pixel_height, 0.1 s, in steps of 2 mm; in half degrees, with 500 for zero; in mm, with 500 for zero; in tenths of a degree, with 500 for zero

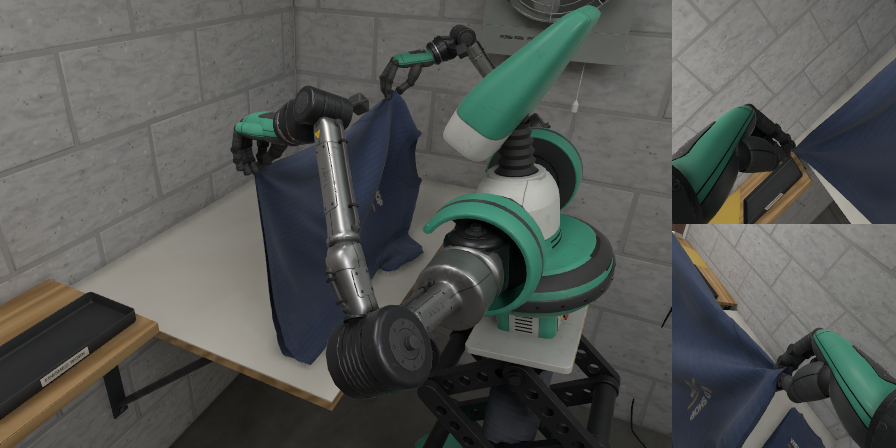R 148 344 1355, -38 93 -3, -92 -38 -7, 0, tips 14 45 122, 23 56 126, 5 57 126, -12 49 122, -28 51 110. L -124 338 845, -27 92 29, 64 40 -66, 0, tips 13 -50 122, 23 -56 127, 3 -46 123, -13 -47 122, -28 -49 110. Base. Camera 1563, 1 47 88, 100 -1 0

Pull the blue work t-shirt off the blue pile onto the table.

R391094610t506531481i496477489m499488494r500501500l500500500 L260165613t507467478i496529486m502507496r500500500l500500500 B513498504
